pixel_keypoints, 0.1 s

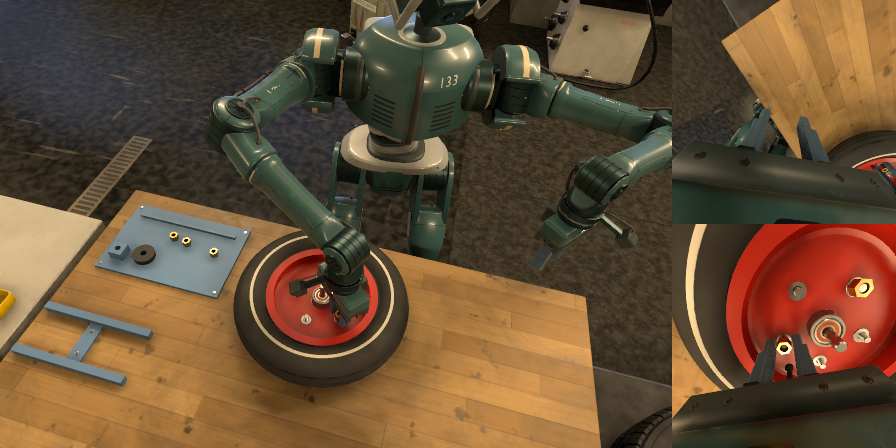R 8 180 917, -5 64 76, -50 -68 54, 24. L 407 64 890, -6 65 76, -82 40 -40, 39. Base. Camera 894, 5 -65 -76

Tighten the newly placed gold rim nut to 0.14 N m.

R505584500512640506493625494 L736487500 B500500500
